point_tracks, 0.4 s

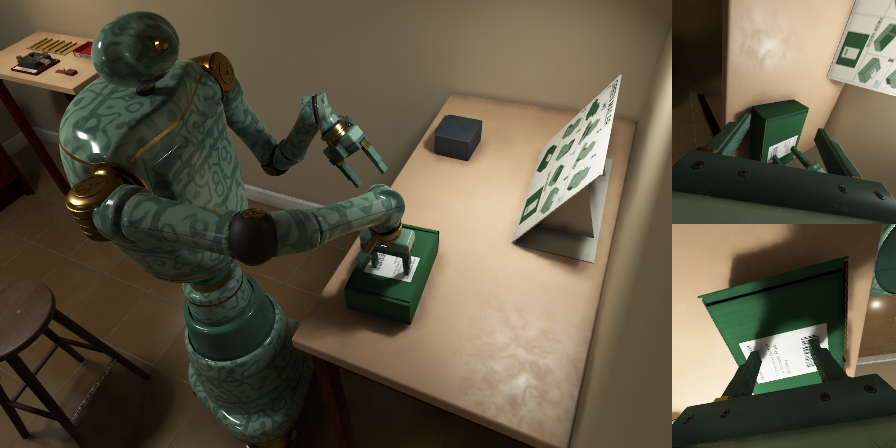R 127 96 1172, 16 64 75, -91 -20 37, 66. L 84 -123 1284, 64 74 21, 59 -29 -76, 90. Base. Camera 983, -12 -71 -69
0: (385.2, 232.0, 1.082)
1: (407.8, 268.8, 1.156)
2: (372.4, 260.4, 1.187)
10: (338.1, 137.4, 1.259)
11: (382.5, 166.3, 1.243)
12: (354.9, 181.8, 1.326)
base: (0.000, 0.000, 0.000)

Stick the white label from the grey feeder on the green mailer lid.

0: (373.9, 225.1, 1.043)
1: (405.6, 263.1, 1.113)
2: (358.2, 256.2, 1.151)
10: (338.7, 137.8, 1.260)
11: (383.0, 166.6, 1.244)
12: (355.4, 182.2, 1.327)
